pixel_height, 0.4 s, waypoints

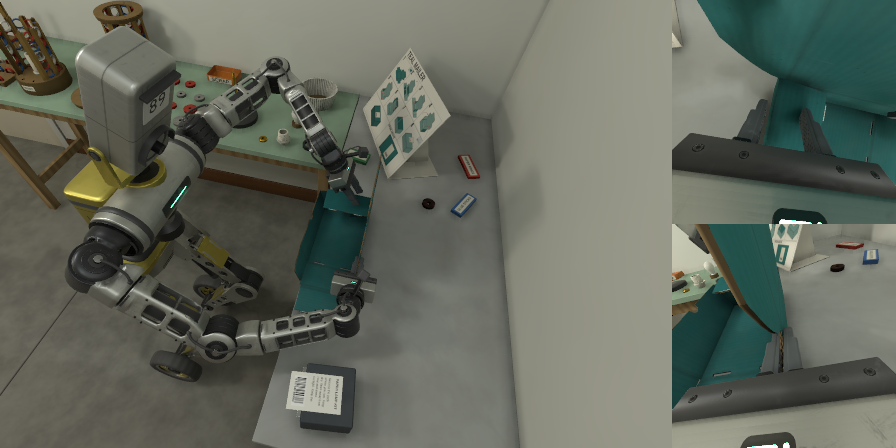R 124 852 534, 22 27 94, 98 -2 -22, 2. L 121 814 748, 53 84 -13, -21 -2 -98, 43. Base. Camera 907, 6 79 61, 100 -7 0

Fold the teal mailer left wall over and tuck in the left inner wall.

R359261051500500500498 L357196089500500501502 B500500499
